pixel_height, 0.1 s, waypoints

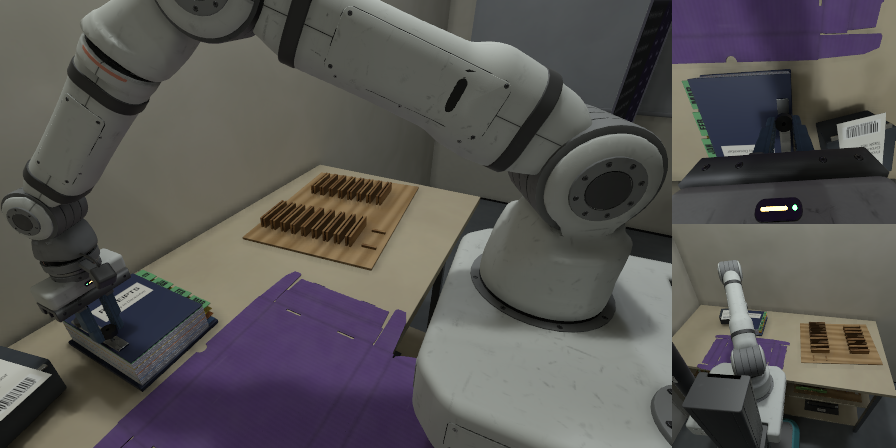R -390 433 416, -1 100 0, -46 0 -89, 23. Base. Camera 535, -1 51 86, 100 3 0

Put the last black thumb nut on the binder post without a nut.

R106328099500500500477 B501500500
